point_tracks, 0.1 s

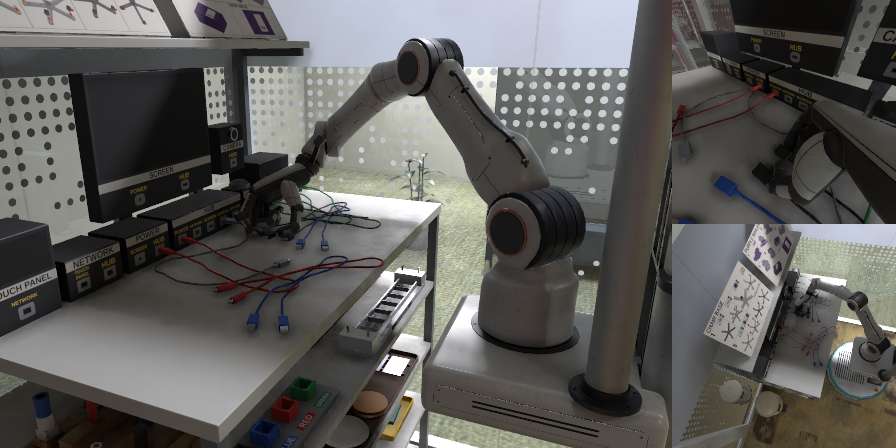R -153 32 1293, 0 97 -26, -100 1 2, 15, tips 25 41 155, 25 92 156, 8 61 105, -14 57 93, -30 55 84. Base. Camera 415, -1 -95 -30
0: (271.1, 188.0, 1.324)
1: (277.0, 236.8, 1.293)
2: (262.3, 236.9, 1.294)
3: (0.025, 0.041, 0.155)
4: (0.025, 0.092, 0.156)
5: (0.008, 0.061, 0.105)
6: (-0.014, 0.057, 0.093)
7: (-0.030, 0.055, 0.084)
base: (0.000, 0.000, 0.000)

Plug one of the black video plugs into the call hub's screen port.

0: (271.4, 189.9, 1.325)
1: (276.6, 238.7, 1.294)
2: (263.7, 238.8, 1.295)
3: (0.025, 0.046, 0.153)
4: (0.026, 0.088, 0.155)
5: (0.008, 0.062, 0.104)
6: (-0.014, 0.057, 0.091)
7: (-0.030, 0.056, 0.082)
